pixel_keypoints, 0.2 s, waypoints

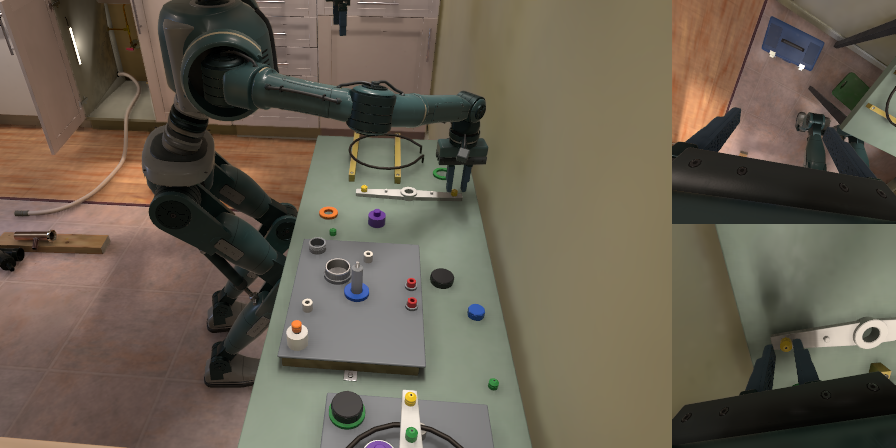R 297 -93 1320, 1 81 59, -100 2 -2, 25. L 12 -623 1684, 0 81 59, 16 58 -80, 110. Base. Camera 741, 0 -81 -59

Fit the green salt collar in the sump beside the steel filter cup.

R624359504634424503601425503 L503146500 B500500500
